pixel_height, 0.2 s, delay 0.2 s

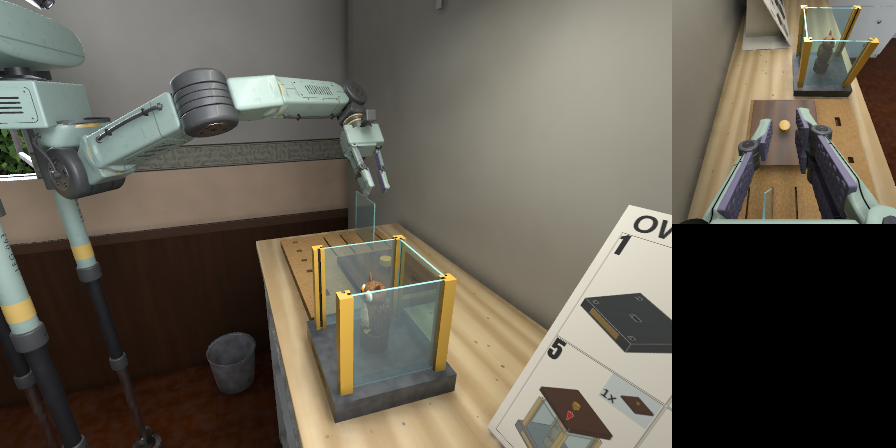R 83 175 700, 21 68 -70, -96 0 -29, 26. Base. Camera 378, 0 35 94, 100 1 0

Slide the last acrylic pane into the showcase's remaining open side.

R366184179500499500500 B500500500
